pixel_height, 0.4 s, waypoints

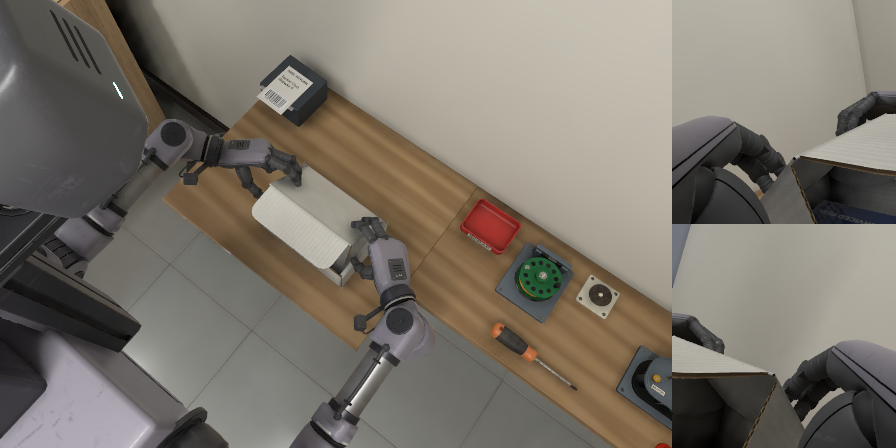R 56 1006 347, -43 69 57, 9 -60 79, 60, tips 15 9 124, 24 85 125, 5 84 126, -11 40 66, -27 37 59. L -102 1005 468, 57 72 -39, -82 51 -26, 67, tips 16 -5 124, 24 -88 125, 5 -87 125, -11 -40 66, -27 -38 59. Base. Camera 1132, 1 93 36, 100 -1 0

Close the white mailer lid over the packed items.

R357246128479491514506t500496500i500504500m500504500r500500499l500500500 L276188132478499517505t499503500i500497500m500495500r500500500l500500500 B500500500
